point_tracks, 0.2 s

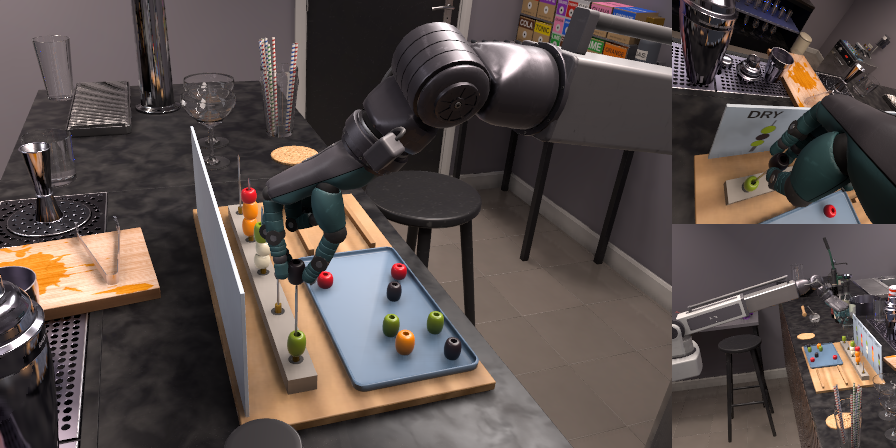R -39 43 604, -9 93 35, -92 -21 33, 11, tips 15 34 122, 24 60 122, 6 60 123, -8 29 66, -17 31 59. Base. Camera 471, 4 -88 -47
0: (304.9, 148.4, 0.562)
1: (310.3, 269.5, 0.599)
2: (282.3, 262.3, 0.609)
3: (0.015, 0.034, 0.122)
4: (0.024, 0.060, 0.122)
5: (0.006, 0.060, 0.123)
6: (-0.008, 0.029, 0.066)
7: (-0.017, 0.031, 0.059)
base: (0.000, 0.000, 0.000)

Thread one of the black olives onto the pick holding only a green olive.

0: (304.9, 172.6, 0.572)
1: (305.2, 288.9, 0.611)
2: (287.4, 284.1, 0.617)
3: (0.016, 0.041, 0.120)
4: (0.023, 0.056, 0.121)
5: (0.006, 0.056, 0.122)
6: (-0.009, 0.029, 0.064)
7: (-0.016, 0.031, 0.060)
